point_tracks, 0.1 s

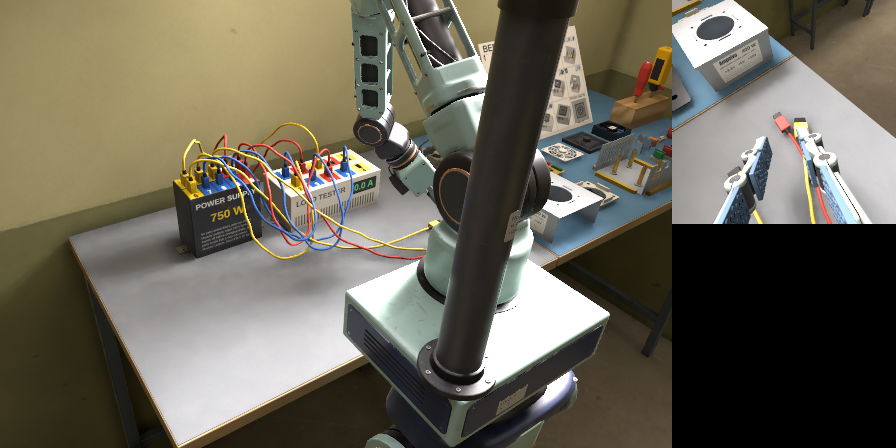R 247 -14 1196, 63 61 48, 16 49 -85, 34. Base. Camera 717, 4 -83 -55
0: (422.2, 178.1, 1.139)
1: (450.4, 209.8, 1.219)
2: (459.3, 222.6, 1.172)
base: (0.000, 0.000, 0.000)

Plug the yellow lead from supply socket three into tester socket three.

0: (422.1, 191.1, 1.141)
1: (457.9, 216.3, 1.214)
2: (465.7, 230.2, 1.168)
